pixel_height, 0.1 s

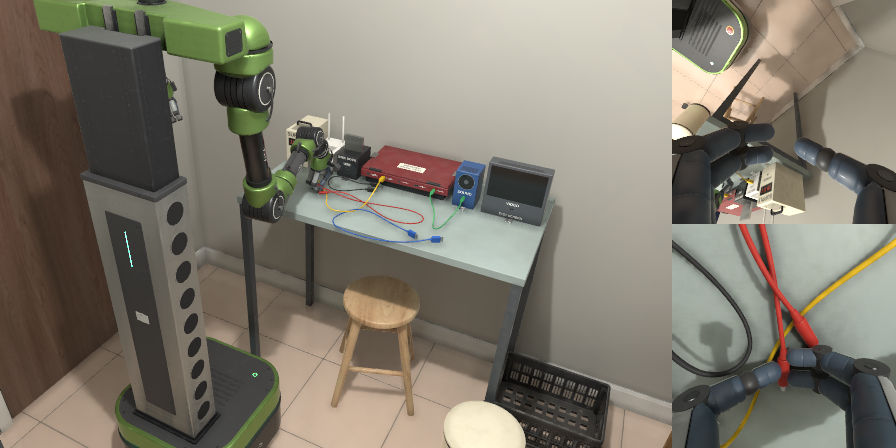R -35 997 1820, -4 100 3, -60 0 -80, 4, tips 0 -11 127, 12 11 130, -12 9 131. L -549 803 1960, 30 95 6, -20 0 98, 18, tips 0 18 129, 12 -17 130, -12 -17 130. Base. Camera 1003, 1 53 85, 100 -2 0

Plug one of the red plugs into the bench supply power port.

R319183023500500500496t500504498i500495498m500494497 L178118201t500500500i500500500m500500500 B500500500
